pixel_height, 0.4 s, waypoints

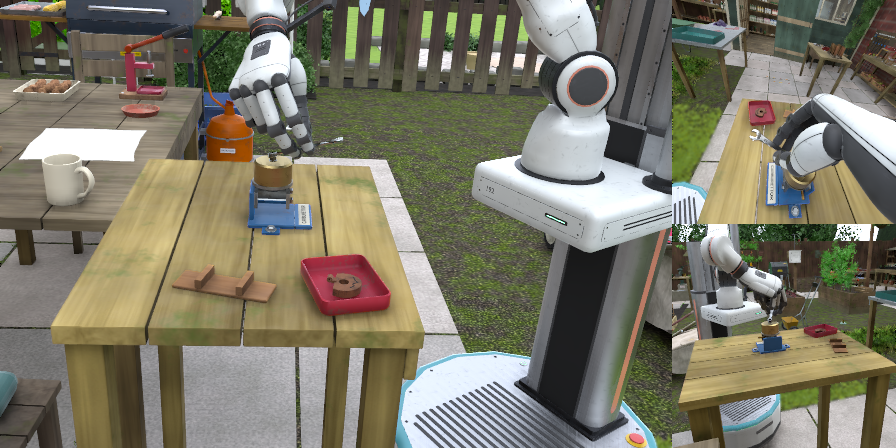R -36 332 1079, 39 91 -16, -27 -5 -96, 7, tips 21 52 176, 34 80 178, 9 79 178, -14 61 80, -31 60 72. Base. Camera 477, 2 40 91, 100 -6 0

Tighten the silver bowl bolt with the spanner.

R302142145500497500493t501509498i499496499m500496498r499500499l501499500 B500500500
